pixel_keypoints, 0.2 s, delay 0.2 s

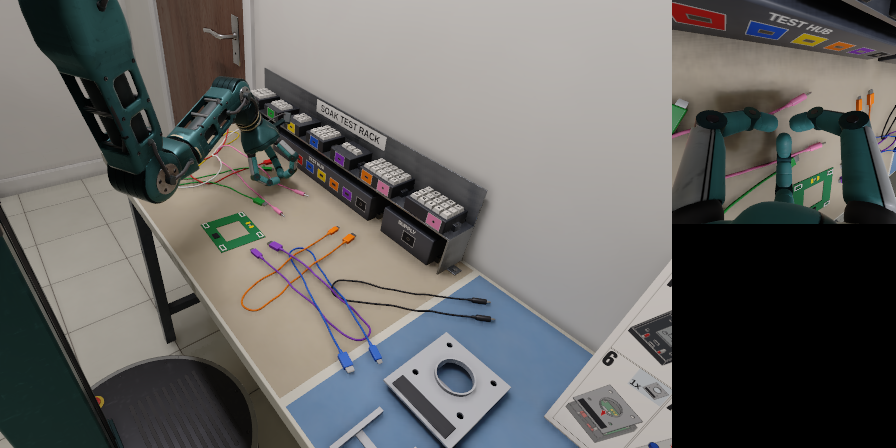R -130 -109 995, 43 81 41, 16 38 -91, 16, tips 0 -17 136, 14 8 137, -14 8 137. Base. Camera 554, 9 -79 -60

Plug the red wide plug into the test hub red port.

R423369501447430504448437498t500500500i500500500m500500500 B500500500
